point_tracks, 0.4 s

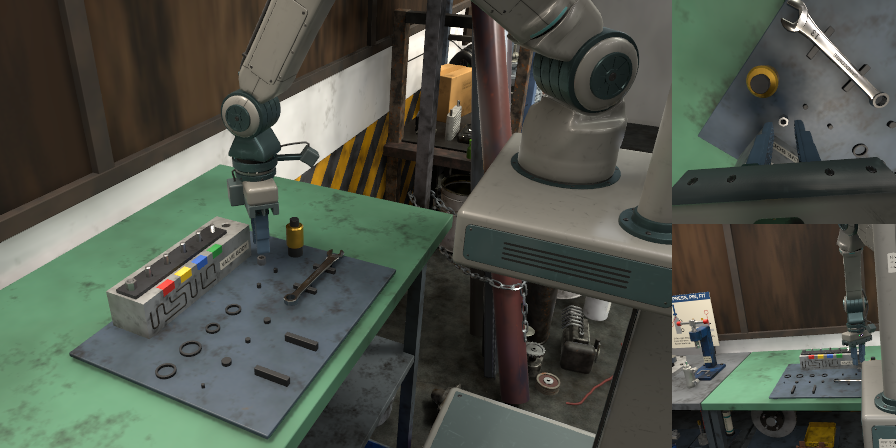R -124 28 999, 1 88 48, 29 45 -84, 25. Base. Camera 556, 0 -88 -47
0: (255.0, 173.5, 0.942)
1: (257.6, 233.5, 1.018)
2: (262.7, 246.6, 0.980)
base: (0.000, 0.000, 0.000)

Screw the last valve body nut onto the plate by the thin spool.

0: (254.9, 187.1, 0.953)
1: (259.5, 245.2, 1.029)
2: (260.7, 259.0, 0.990)
